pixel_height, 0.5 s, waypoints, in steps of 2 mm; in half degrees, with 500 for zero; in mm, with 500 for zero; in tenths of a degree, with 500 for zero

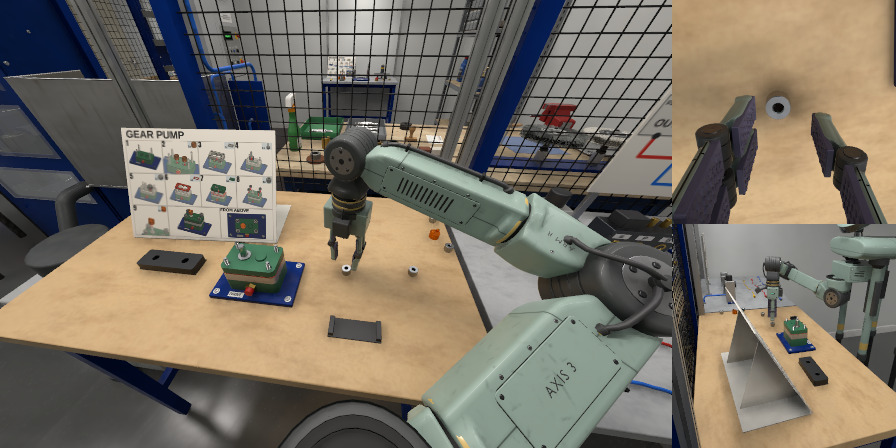R 22 384 356, -1 100 3, -94 -2 35, 40. Base. Camera 1295, 0 63 78, 100 0 0

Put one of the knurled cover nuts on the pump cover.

R347258450497495499500 B500500500
